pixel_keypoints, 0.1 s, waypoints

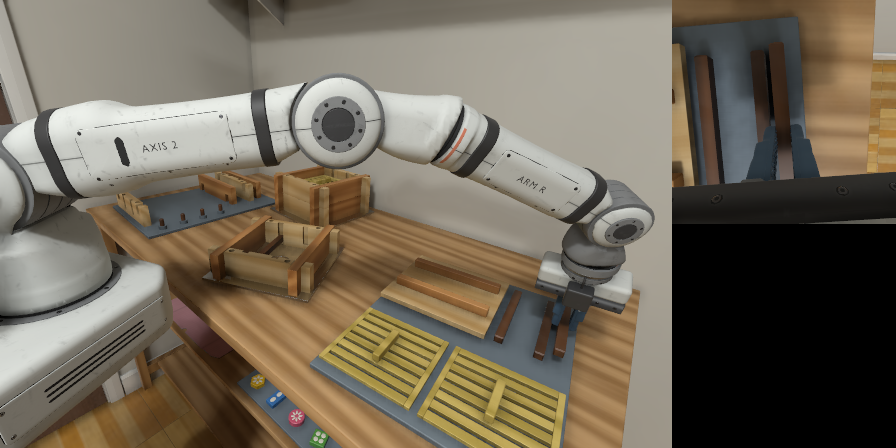R 389 162 573, 15 79 60, 81 25 -53, 13. Base. Camera 413, 2 -92 -39

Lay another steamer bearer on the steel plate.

R702512524672587518685589542 B500500500
